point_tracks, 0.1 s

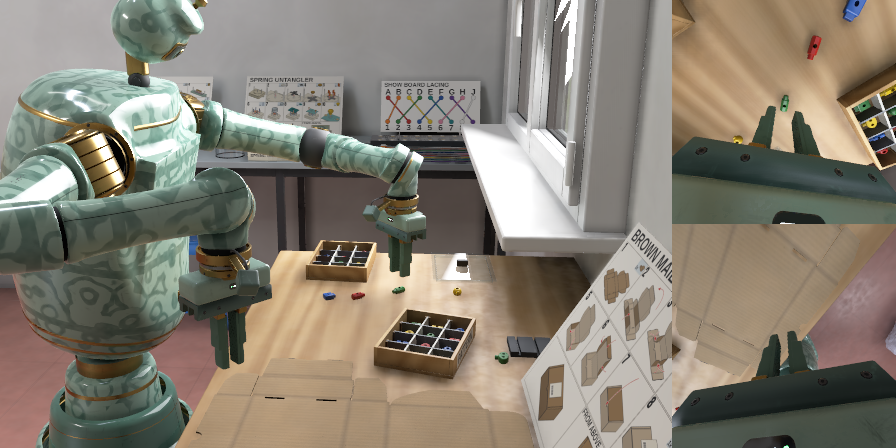R -140 173 973, 1 96 29, -76 19 -62, 12. L 129 89 1497, 1 96 29, -50 -25 83, 24. Base. Camera 574, -1 -96 -29
0: (223.9, 269.2, 0.938)
1: (238.8, 351.1, 0.983)
2: (218.2, 358.4, 0.963)
10: (399.6, 210.1, 1.462)
11: (392.5, 263.9, 1.515)
12: (405.1, 270.4, 1.478)
base: (0.000, 0.000, 0.000)

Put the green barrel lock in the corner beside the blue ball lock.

0: (224.0, 269.2, 0.938)
1: (238.9, 351.0, 0.983)
2: (218.3, 358.4, 0.963)
10: (399.8, 220.1, 1.469)
11: (392.3, 273.4, 1.521)
12: (405.7, 279.9, 1.486)
